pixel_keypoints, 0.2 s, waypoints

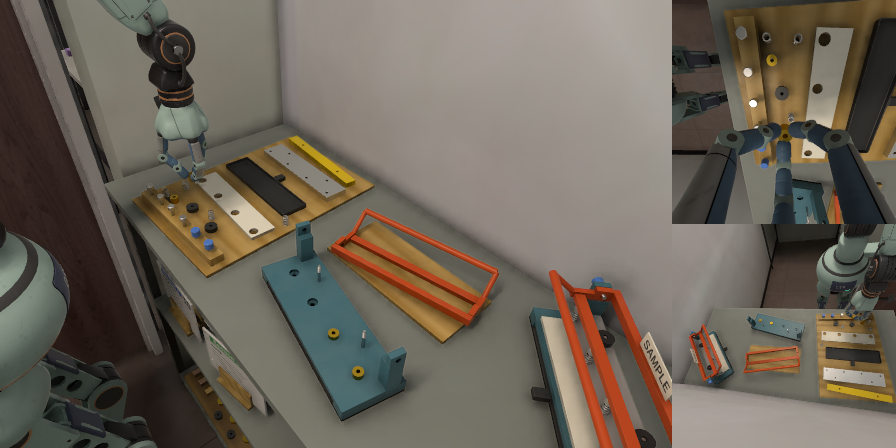R -289 -105 904, -3 78 63, 98 -8 16, 11, tips 0 -12 146, 12 7 146, -13 7 146. Base. Camera 614, 3 -78 -63

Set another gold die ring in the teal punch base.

R360352466365436470375436467t500509496i488493494m511495495 B500500500
